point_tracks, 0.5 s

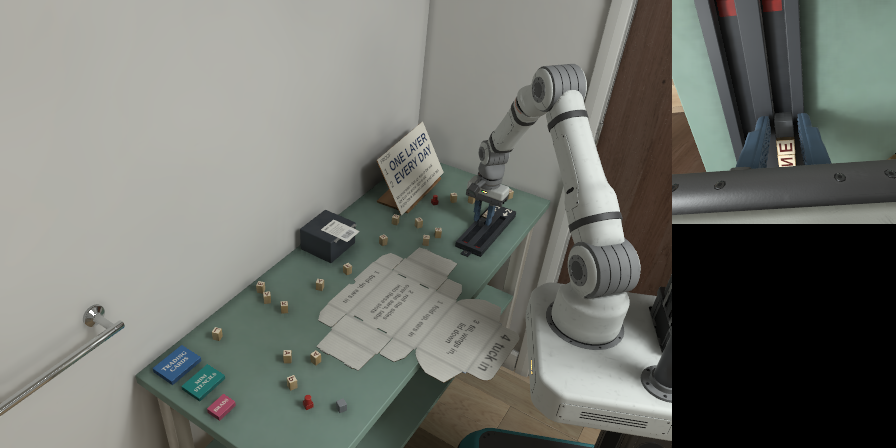R 436 -16 1870, -1 81 58, -81 -35 48, 27. Base. Camera 1123, 1 -81 -59
0: (487.8, 183.1, 1.801)
1: (489.2, 220.3, 1.859)
2: (474.6, 214.8, 1.882)
base: (0.000, 0.000, 0.000)

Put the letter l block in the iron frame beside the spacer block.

0: (489.4, 173.8, 1.783)
1: (491.3, 211.8, 1.840)
2: (475.4, 206.0, 1.864)
